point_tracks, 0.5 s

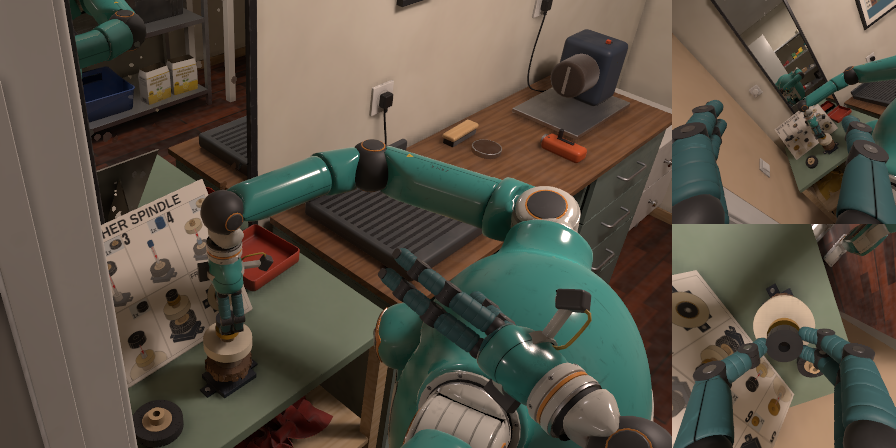R -198 170 1313, -6 81 59, 35 57 -74, 30, tips 0 -25 145, 12 24 146, -12 22 146. L 106 63 718, -53 -52 67, 64 28 72, 126, tips 0 75 145, 12 -74 147, -12 -74 147. Base. Camera 1085, 6 -80 -59
0: (223.9, 265.6, 1.242)
1: (222.4, 307.5, 1.332)
2: (229.0, 326.1, 1.294)
3: (0.000, -0.025, 0.145)
4: (0.012, 0.024, 0.146)
5: (-0.012, 0.022, 0.146)
10: (527.9, 366.5, 0.637)
11: (478.9, 301.9, 0.770)
12: (399.7, 270.2, 0.665)
13: (0.000, 0.075, 0.145)
14: (0.012, -0.074, 0.147)
15: (-0.012, -0.074, 0.147)
base: (0.000, 0.000, 0.000)

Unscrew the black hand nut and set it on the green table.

0: (223.4, 265.5, 1.241)
1: (216.0, 315.1, 1.313)
2: (235.0, 318.3, 1.310)
3: (0.000, -0.012, 0.141)
4: (0.012, 0.014, 0.143)
5: (-0.012, 0.013, 0.143)
10: (528.0, 366.6, 0.637)
11: (478.9, 302.0, 0.770)
12: (399.7, 270.3, 0.665)
